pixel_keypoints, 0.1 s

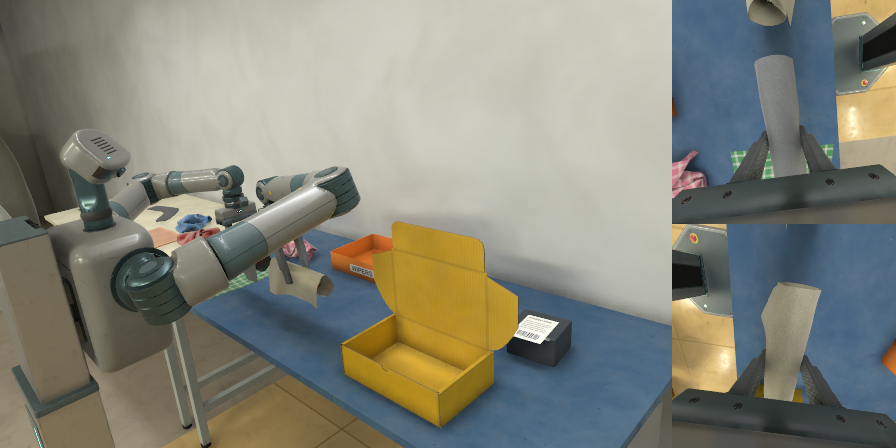R -109 150 1483, 29 95 8, 74 -28 61, 57. L -308 98 1710, 11 95 31, -74 28 -61, 51. Base. Camera 751, -11 -95 -31

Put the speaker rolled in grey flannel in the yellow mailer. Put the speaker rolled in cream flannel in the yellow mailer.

R449517500452582502471569498 L401492500400547503414538497 B498491500
